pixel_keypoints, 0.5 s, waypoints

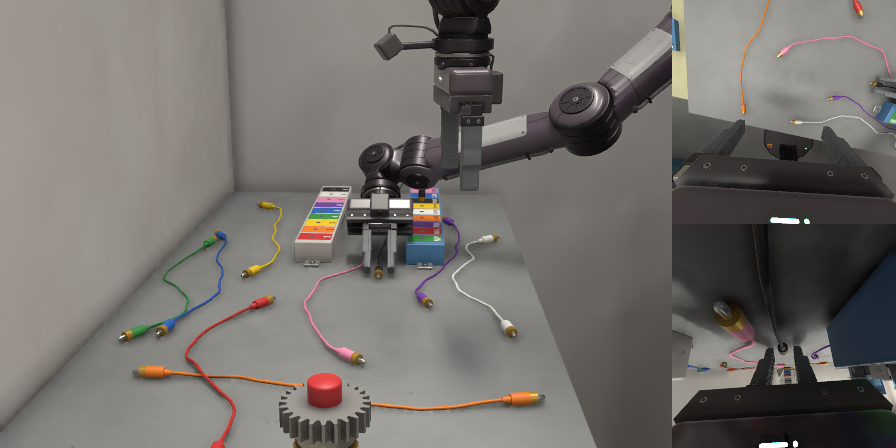R 70 66 1268, -5 81 -58, 100 1 -8, 27. L 146 -66 926, 1 96 28, -4 -28 96, 110. Base. Camera 437, -1 -96 -28

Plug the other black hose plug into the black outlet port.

R542474501527563501556563501 L624263501611400501632434501
